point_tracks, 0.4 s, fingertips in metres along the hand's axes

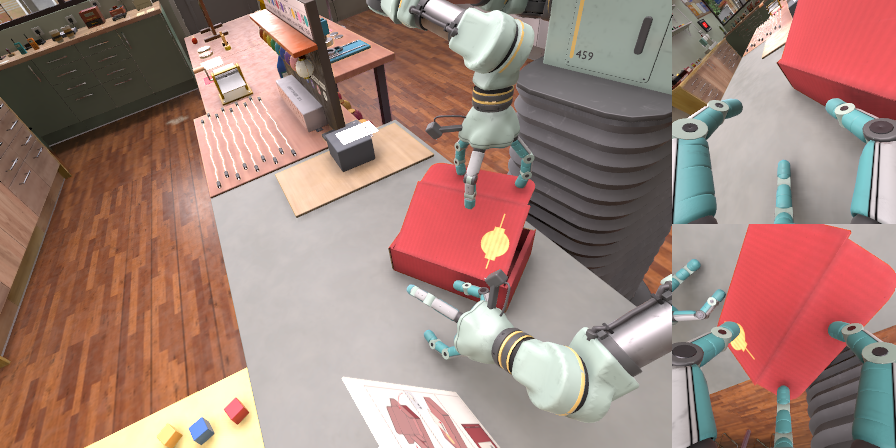R 274 -76 678, 16 77 62, 60 -57 56, 110, tips 0 -63 147, 55 31 146, -55 31 147. L 178 145 653, -43 -20 88, 82 -49 30, 104, tips 0 60 147, 52 -30 147, -51 -30 147. Base. Camera 650, -23 -70 -68
0: (488.7, 121.1, 0.604)
1: (468.8, 200.9, 0.642)
2: (494.9, 165.1, 0.714)
3 thumb: (0.000, -0.063, 0.147)
4 index: (0.055, 0.031, 0.146)
5 middle: (-0.055, 0.031, 0.147)
10: (488.4, 335.5, 0.548)
11: (459.6, 285.5, 0.672)
12: (408.2, 323.6, 0.635)
13 thumb: (0.000, 0.060, 0.147)
14 index: (0.052, -0.030, 0.147)
15 middle: (-0.051, -0.030, 0.147)
base: (0.000, 0.000, 0.000)

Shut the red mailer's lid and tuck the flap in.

0: (488.5, 116.6, 0.595)
1: (469.2, 197.6, 0.637)
2: (495.8, 159.3, 0.706)
4 index: (0.054, 0.031, 0.146)
10: (488.4, 335.4, 0.548)
11: (459.7, 285.3, 0.672)
12: (408.1, 323.6, 0.635)
15 middle: (-0.052, -0.030, 0.147)
